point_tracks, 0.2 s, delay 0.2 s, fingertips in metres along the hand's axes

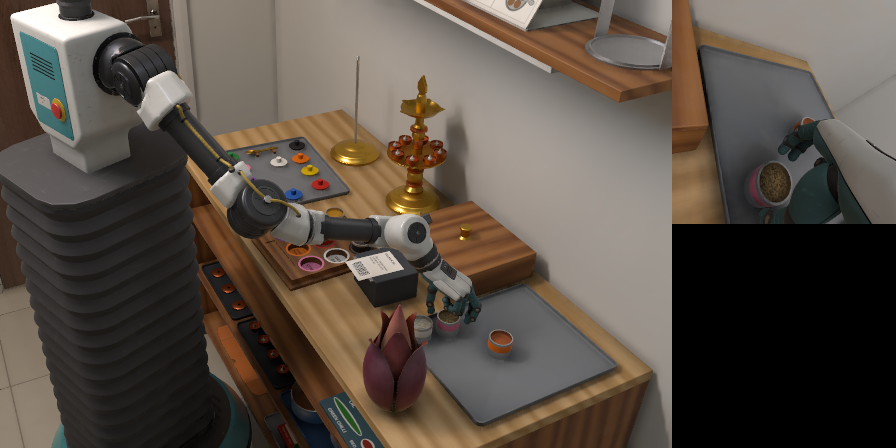R 246 191 1656, -2 83 55, 96 18 -23, 64, tips 15 7 125, 24 86 125, 6 86 125, -10 40 66, -22 39 60. Base. Camera 1924, 2 -83 -56
0: (454.8, 266.6, 1.590)
1: (429.8, 307.2, 1.666)
2: (468.1, 315.1, 1.646)
3 thumb: (0.015, 0.007, 0.125)
4 index: (0.024, 0.086, 0.125)
5 middle: (0.006, 0.086, 0.125)
6 ring: (-0.010, 0.040, 0.066)
7 little: (-0.022, 0.039, 0.060)
base: (0.000, 0.000, 0.000)

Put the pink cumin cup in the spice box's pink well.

0: (453.8, 273.1, 1.599)
1: (429.3, 312.9, 1.675)
2: (467.3, 320.7, 1.656)
5 middle: (0.006, 0.087, 0.125)
7 little: (-0.021, 0.039, 0.060)
